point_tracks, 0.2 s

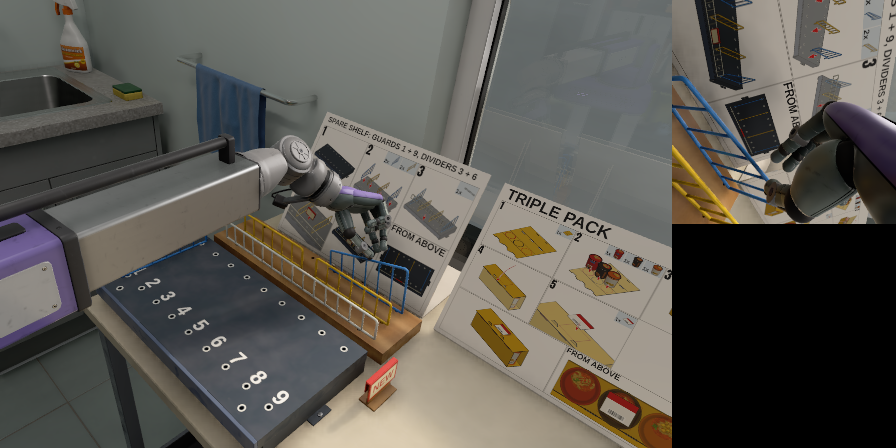R 69 45 879, 41 91 5, 67 -34 66, 16, tips 15 32 122, 23 63 123, 6 63 123, -8 31 78, -18 32 70. Base. Camera 1474, 8 -85 -53
0: (345.5, 187.6, 0.873)
1: (366.4, 251.2, 0.867)
2: (378.7, 243.8, 0.890)
3: (0.015, 0.032, 0.122)
4: (0.023, 0.063, 0.123)
5: (0.006, 0.063, 0.123)
6: (-0.008, 0.031, 0.078)
7: (-0.018, 0.032, 0.070)
base: (0.000, 0.000, 0.000)

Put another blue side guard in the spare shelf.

0: (344.7, 191.7, 0.877)
1: (365.5, 255.0, 0.871)
2: (377.8, 247.6, 0.894)
6: (-0.009, 0.031, 0.078)
7: (-0.018, 0.033, 0.070)
